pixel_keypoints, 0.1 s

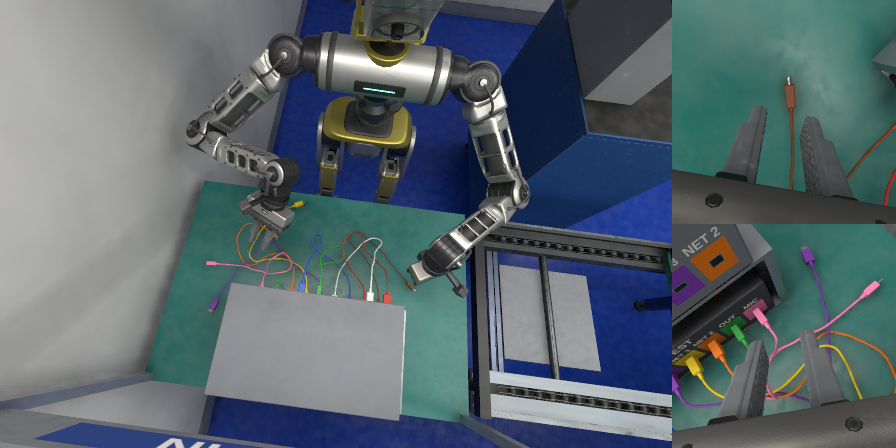R -199 45 805, -39 77 51, -84 -53 16, 27. L 243 153 876, 0 44 90, -92 34 -16, 28. Base. Camera 971, 4 -35 -94

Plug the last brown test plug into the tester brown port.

R435469500430531500415517500 L591565527572589524585575528 B500500500
